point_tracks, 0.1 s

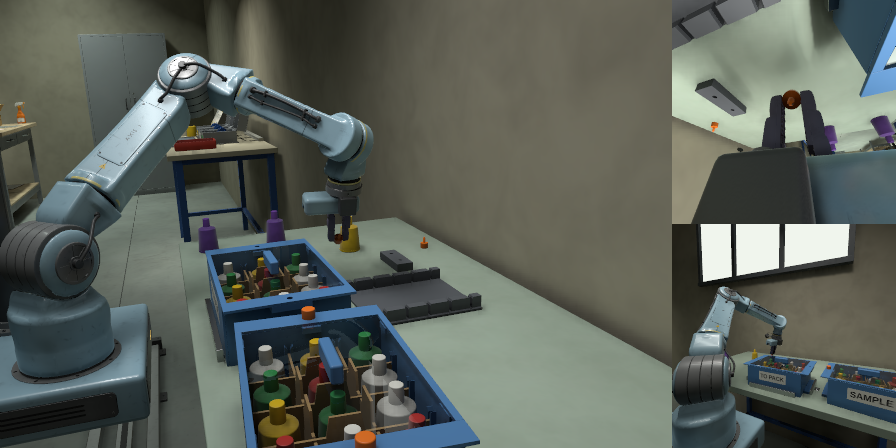R 12 19 1119, -3 90 44, -98 7 -20, 16. Base. Camera 401, -4 -97 -25
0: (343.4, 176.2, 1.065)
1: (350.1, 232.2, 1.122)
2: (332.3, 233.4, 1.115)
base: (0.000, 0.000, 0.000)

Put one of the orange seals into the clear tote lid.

0: (326.8, 177.5, 1.021)
1: (325.8, 225.7, 1.103)
2: (315.8, 226.4, 1.099)
